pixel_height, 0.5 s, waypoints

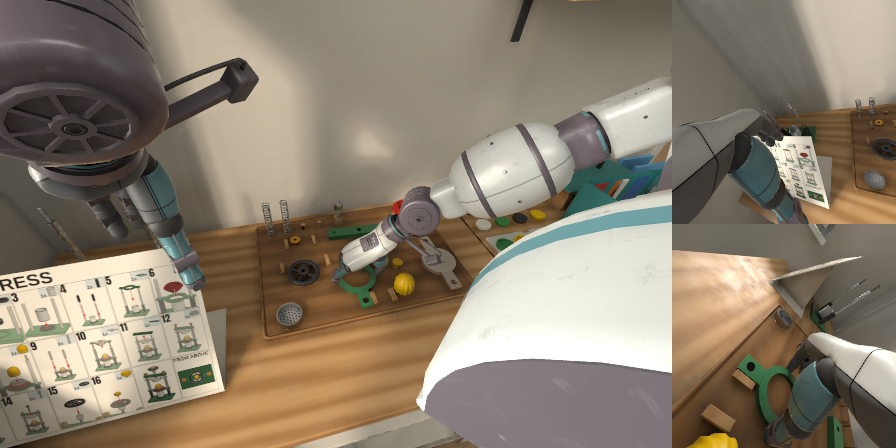R 54 612 493, -6 96 26, -97 0 -25, 64, tips 21 0 153, 21 115 154, 8 54 85. L -209 253 248, 0 100 0, 78 0 -62, 119, tips 22 14 152, 30 -130 154, 6 -130 154. Base. Head -52 42. Camera 639, 0 66 75, 100 0 0

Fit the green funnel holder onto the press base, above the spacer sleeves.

R352262073500495500485t501515501i502483501m500501494 L157244385 B500500500
